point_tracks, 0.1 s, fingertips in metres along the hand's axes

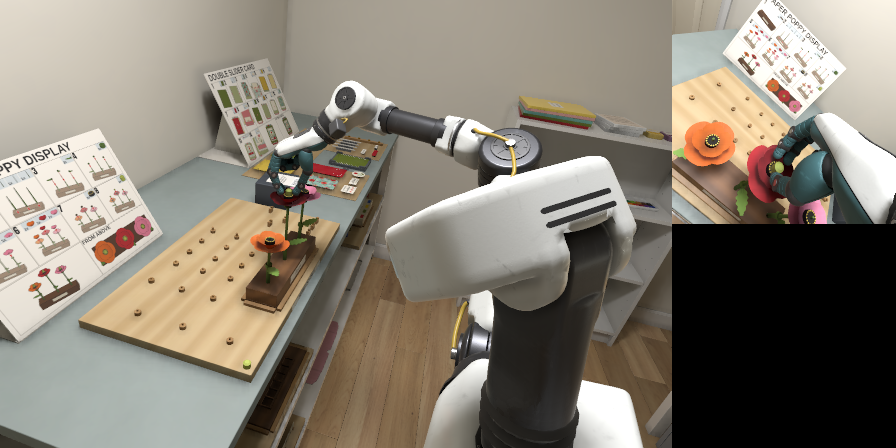R -101 -76 880, -16 87 47, -98 -19 1, 16, tips 15 31 124, 24 62 125, 6 63 125, -10 41 59, -22 41 54. Base. Camera 618, 11 -87 -49
0: (294.3, 132.7, 0.824)
1: (296.2, 188.9, 0.880)
2: (279.5, 185.8, 0.880)
3 thumb: (0.015, 0.031, 0.124)
4 index: (0.024, 0.062, 0.125)
5 middle: (0.006, 0.063, 0.125)
6 ring: (-0.010, 0.041, 0.059)
7 little: (-0.022, 0.041, 0.054)
base: (0.000, 0.000, 0.000)

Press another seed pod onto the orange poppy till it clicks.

0: (294.3, 132.7, 0.824)
1: (296.1, 188.9, 0.880)
2: (279.6, 185.8, 0.880)
5 middle: (0.007, 0.062, 0.125)
6 ring: (-0.010, 0.041, 0.063)
7 little: (-0.021, 0.039, 0.057)
